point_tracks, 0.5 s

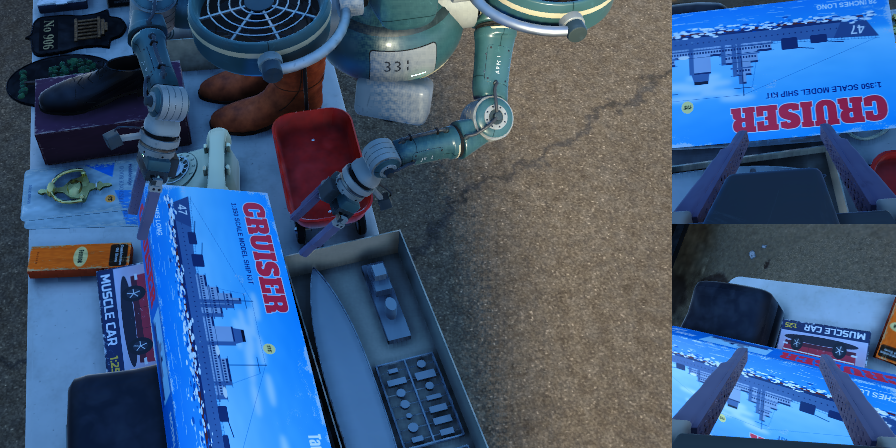R -351 -7 1739, -30 86 41, -34 -50 80, 80. L -66 17 1875, -65 60 47, -22 -74 64, 80. Camera 1737, -2 -63 -78
0: (152.7, 159.2, 1.690)
1: (142.6, 233.4, 1.699)
2: (132.3, 205.6, 1.779)
10: (341.6, 193.6, 1.819)
11: (295.5, 212.7, 1.907)
12: (305.7, 251.6, 1.844)

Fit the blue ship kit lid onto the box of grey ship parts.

0: (157.2, 178.2, 1.729)
1: (147.3, 250.6, 1.738)
2: (137.1, 222.7, 1.818)
10: (341.8, 210.6, 1.858)
11: (296.6, 228.5, 1.946)
12: (306.7, 267.1, 1.882)
